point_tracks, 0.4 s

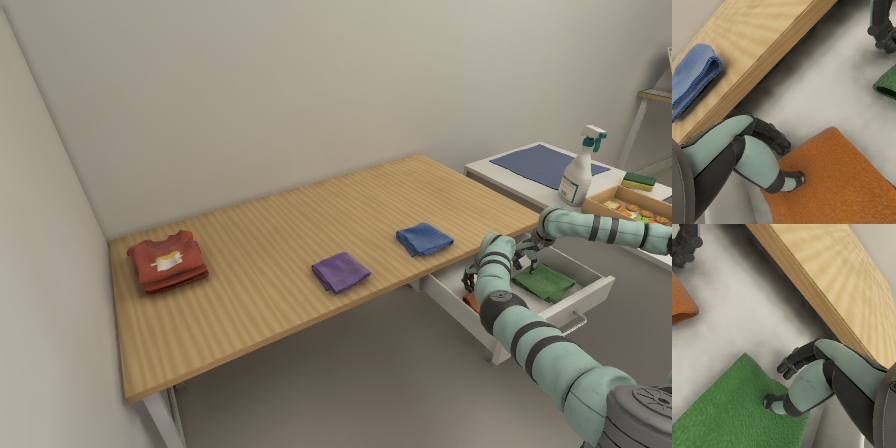R 590 140 1226, 18 93 32, -46 -21 86, 32, tips 13 17 104, 18 61 105, 4 62 105. L 419 198 1150, 23 91 35, 46 21 -86, 35, tips 12 -16 104, 18 -63 105, 3 -63 105. Base. Camera 1523, -4 -84 -55
0: (522.8, 232.3, 1.187)
1: (531.1, 270.3, 1.204)
2: (516.5, 265.0, 1.249)
3: (0.013, 0.017, 0.104)
4: (0.018, 0.061, 0.105)
5: (0.004, 0.062, 0.105)
10: (473.5, 254.4, 1.108)
11: (485.3, 293.9, 1.126)
12: (471.0, 287.1, 1.173)
13: (0.012, -0.016, 0.104)
14: (0.018, -0.063, 0.105)
15: (0.003, -0.063, 0.105)
base: (0.000, 0.000, 0.000)

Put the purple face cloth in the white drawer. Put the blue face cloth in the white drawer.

0: (526.8, 222.9, 1.165)
1: (534.9, 262.0, 1.182)
2: (518.9, 256.4, 1.230)
3: (0.013, 0.015, 0.104)
4: (0.018, 0.063, 0.105)
5: (0.004, 0.064, 0.105)
10: (475.8, 245.3, 1.085)
11: (489.2, 286.0, 1.101)
12: (471.8, 278.0, 1.156)
13: (0.012, -0.011, 0.104)
14: (0.018, -0.069, 0.105)
15: (0.003, -0.068, 0.105)
